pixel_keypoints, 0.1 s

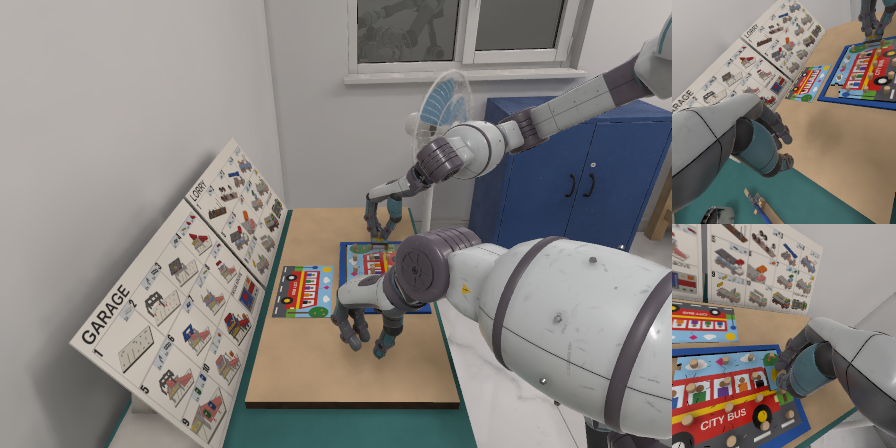R 119 20 1081, -7 89 45, -78 -33 53, 0, tips 22 46 152, 33 70 154, 9 64 154. L 56 196 677, 3 87 50, 78 29 -56, 18, tips 21 -39 154, 34 -77 155, 9 -77 154. Base. Camera 1451, -3 -87 -50

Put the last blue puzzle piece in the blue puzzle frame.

R543463447539530449535528446t501504499i499497499m500499500 L533589499542682499523667499t500500500i500499500m500499500 B500500500
